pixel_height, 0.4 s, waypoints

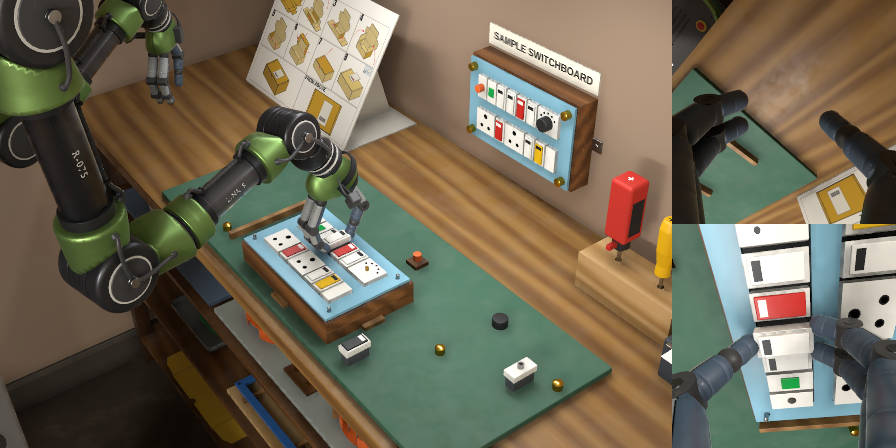R -53 921 1234, 0 100 -2, -84 -1 -54, 39, tips 0 -28 144, 12 28 146, -12 28 146. L -378 840 1644, 0 100 0, 23 0 97, 56, tips 0 37 146, 12 -36 146, -12 -36 147. Base. Camera 1006, -3 59 81, 100 6 0

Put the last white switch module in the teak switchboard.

R335235085500500500508t500495500i500505500m500505500 L171087166500500500501t500500499i500500500m500500500 B500500500
